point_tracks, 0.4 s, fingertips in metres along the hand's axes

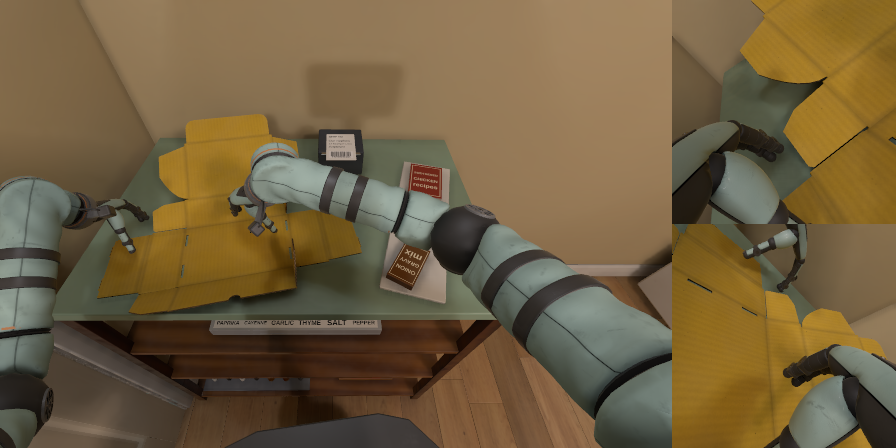R -173 -9 621, 5 54 84, -87 -38 30, 81, tips 13 -11 103, 18 88 105, 4 89 105. L -434 17 645, 21 68 70, 21 67 -71, 81, tips 13 11 103, 17 -89 104, 4 -90 105. Base. Camera 536, 1 -65 -76
0: (234.1, 180.9, 0.521)
1: (272.4, 227.9, 0.607)
2: (234.5, 209.8, 0.636)
3 thumb: (0.013, -0.011, 0.103)
4 index: (0.018, 0.088, 0.105)
5 middle: (0.004, 0.089, 0.105)
10: (93.2, 189.4, 0.560)
11: (130.0, 247.9, 0.609)
12: (142.5, 215.9, 0.680)
13 thumb: (0.013, 0.011, 0.103)
14 index: (0.017, -0.089, 0.104)
15 middle: (0.004, -0.090, 0.105)
base: (0.000, 0.000, 0.000)

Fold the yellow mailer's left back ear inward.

0: (229.0, 203.7, 0.558)
1: (265.7, 244.9, 0.644)
2: (230.1, 227.0, 0.674)
4 index: (0.018, 0.089, 0.105)
5 middle: (0.004, 0.090, 0.105)
10: (94.3, 191.4, 0.563)
11: (130.8, 249.4, 0.612)
12: (143.2, 217.5, 0.683)
